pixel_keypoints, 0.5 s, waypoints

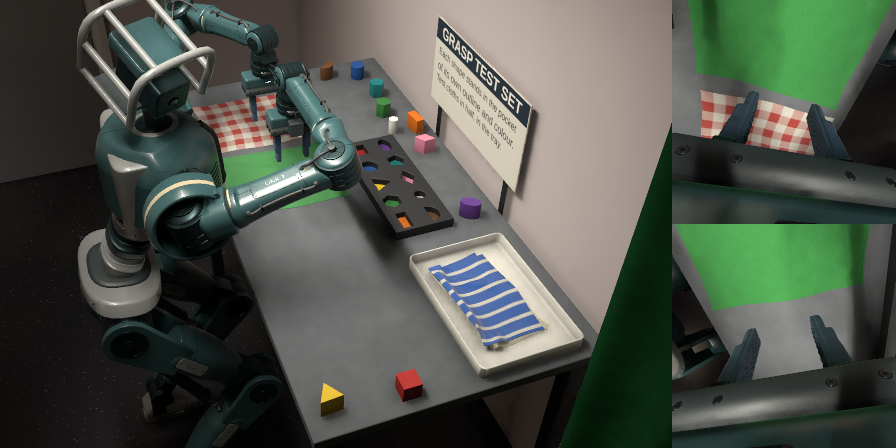R -105 -169 1851, -2 75 66, 95 -20 26, 57. L -177 -283 1987, -1 75 66, -94 22 -27, 55. Base. Camera 1247, 0 -75 -66

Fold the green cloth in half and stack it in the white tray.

R455330500440398500471389500 L428273500417338500444330500 B499521500
